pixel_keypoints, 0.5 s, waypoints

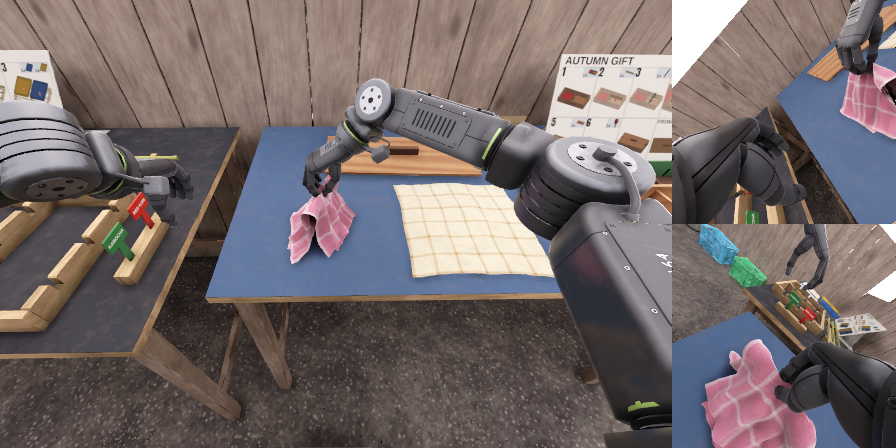R -26 -63 570, -3 70 71, -100 3 -7, 0, tips 12 38 102, 17 49 105, 4 51 105, -11 45 102, -23 46 92. L -253 -28 446, 0 63 78, 1 78 -63, 46, tips 12 -10 104, 18 -68 106, 3 -68 105, -11 -69 102, -23 -70 92. Base. Head 0 46. Camera 483, 0 -69 -72

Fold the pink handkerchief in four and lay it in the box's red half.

R493352455497438461488437463t502511496i500491497m500496499r500500500l500500500 L303378500336498497351450504t500500500i500500500m500500500r500500500l500500500
